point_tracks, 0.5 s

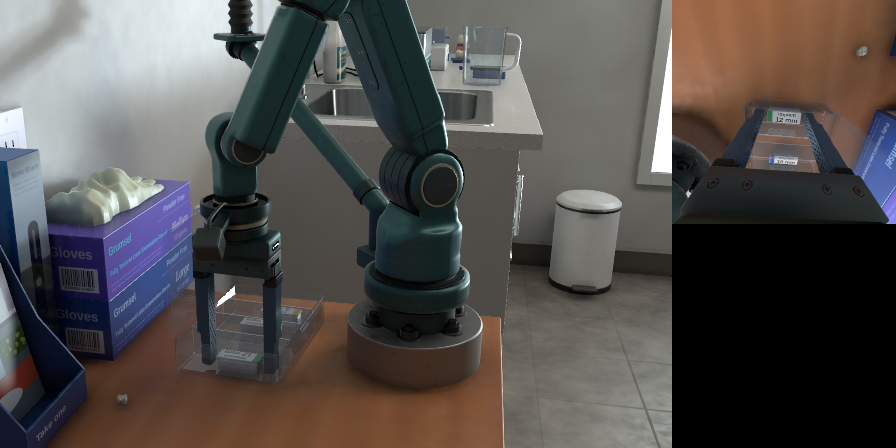R -101 139 797, -1 95 30, -96 -9 25, 58. Camera 397, 1 -95 -31
0: (235.9, 247.6, 0.760)
1: (274.2, 360.0, 0.787)
2: (204.9, 349.9, 0.806)

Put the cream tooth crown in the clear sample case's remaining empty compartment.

0: (227.8, 198.3, 0.734)
1: (258.3, 315.0, 0.763)
2: (205.5, 308.2, 0.778)
